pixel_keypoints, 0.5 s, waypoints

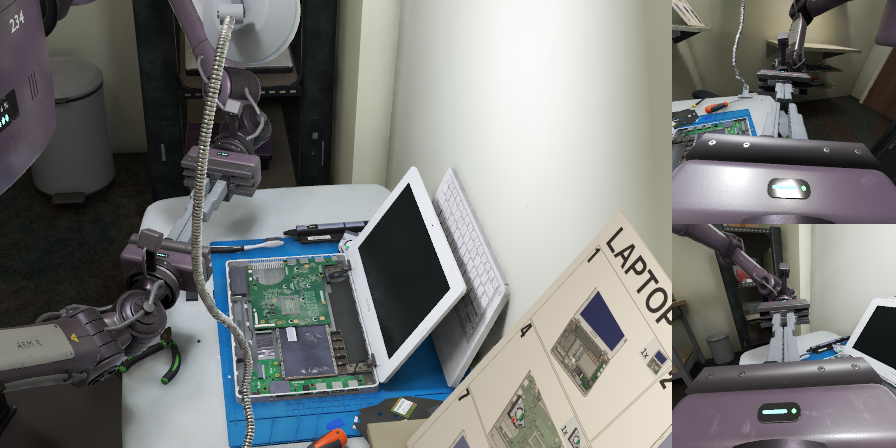R -203 -8 1242, 24 -63 73, 97 17 -17, 0. L -198 -20 1265, -25 64 -73, -97 -17 18, 12. Base. Camera 916, 4 -81 -59

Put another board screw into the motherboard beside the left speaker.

R325575500352489500363492500 L391407499354477498371482499 B500500500
